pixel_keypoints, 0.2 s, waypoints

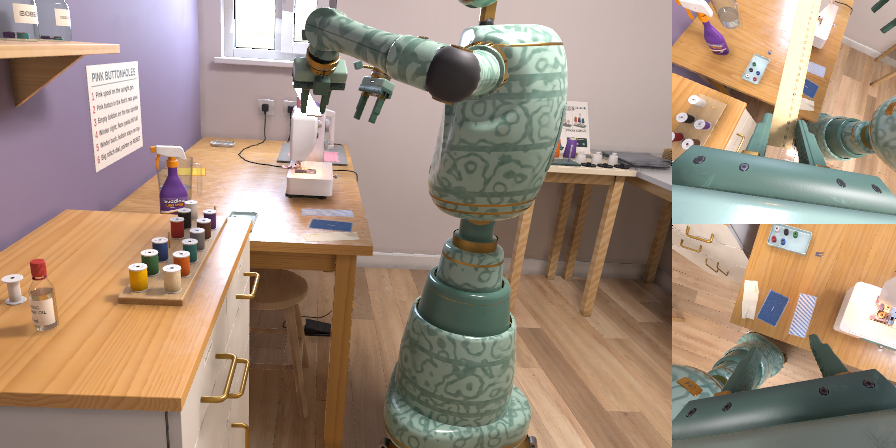R 90 -332 1600, -36 93 10, -54 -30 78, 68. L -52 -268 1178, -18 54 82, 98 -2 22, 33. Base. Camera 1278, 6 -94 -33

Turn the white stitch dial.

R542285500 L484262500481325497472324503 B496536496
